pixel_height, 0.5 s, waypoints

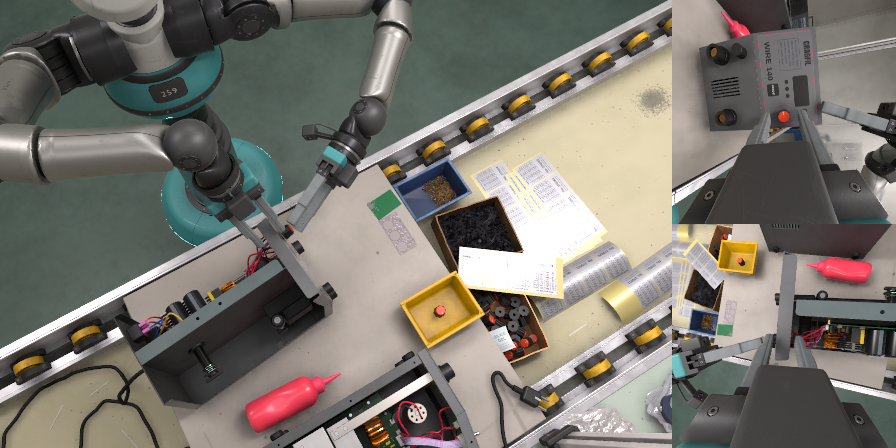R -111 865 300, 35 91 -22, -80 17 -57, 32. L -67 926 342, -55 19 -81, -17 -98 -11, 40. Camera 1179, 0 94 34, 100 0 0

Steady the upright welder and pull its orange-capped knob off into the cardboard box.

R269235305500499499500 L294223252500500500500
